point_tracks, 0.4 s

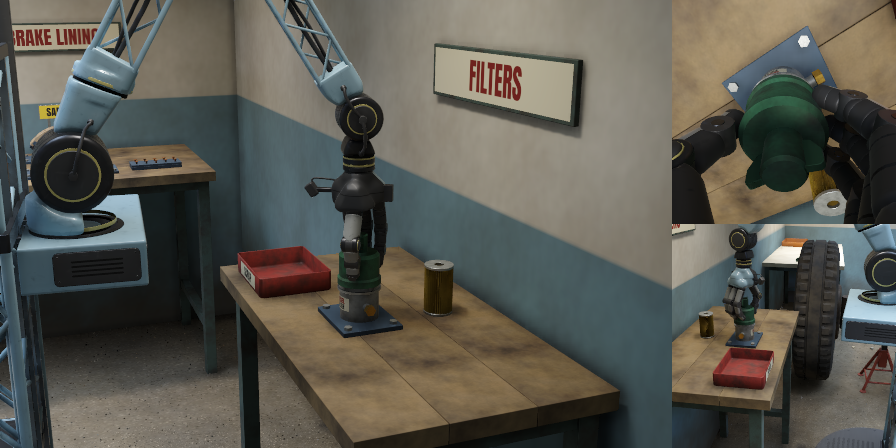R 44 70 1620, 1 96 27, 25 -26 93, 72, tips 0 -48 176, 30 34 178, 0 47 178, -30 36 178. Camera 616, 0 -96 -26
0: (357.8, 198.6, 1.588)
1: (352.4, 266.9, 1.578)
2: (362.9, 252.3, 1.663)
3: (0.000, -0.048, 0.176)
4: (0.030, 0.034, 0.178)
5: (0.000, 0.047, 0.178)
6: (-0.030, 0.036, 0.178)

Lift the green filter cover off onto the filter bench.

0: (358.2, 196.2, 1.588)
1: (365.8, 262.9, 1.585)
2: (350.5, 251.6, 1.654)
3: (0.000, -0.020, 0.170)
4: (0.030, 0.019, 0.175)
5: (0.000, 0.032, 0.176)
6: (-0.030, 0.020, 0.175)
